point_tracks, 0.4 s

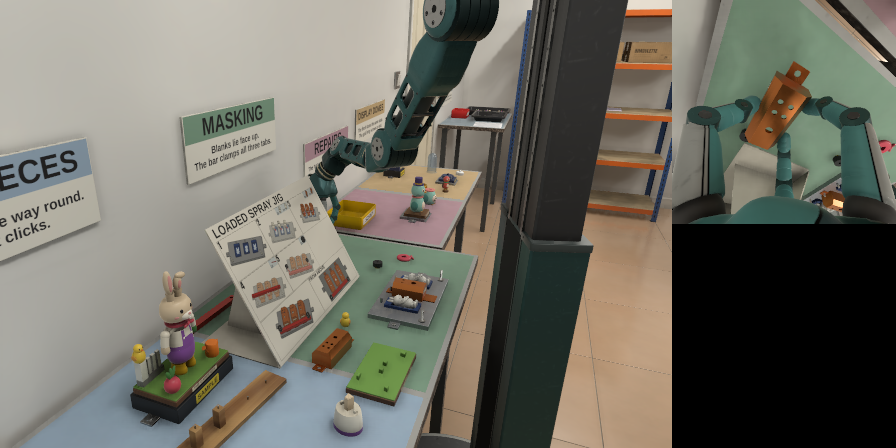R -44 1 1472, -1 93 36, 94 13 -32, 53, tips 0 -39 153, 28 16 152, -28 16 152. Base. Camera 601, 0 -93 -36
0: (320.1, 184.9, 1.429)
1: (309.0, 221.8, 1.484)
2: (331.6, 225.0, 1.460)
3: (0.000, -0.039, 0.153)
4: (0.028, 0.016, 0.152)
5: (-0.028, 0.016, 0.152)
base: (0.000, 0.000, 0.000)

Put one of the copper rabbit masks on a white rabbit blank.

0: (344.2, 180.5, 1.376)
1: (330.1, 218.7, 1.424)
2: (350.0, 219.9, 1.429)
3: (0.000, -0.026, 0.149)
4: (0.023, 0.008, 0.149)
5: (-0.024, 0.008, 0.150)
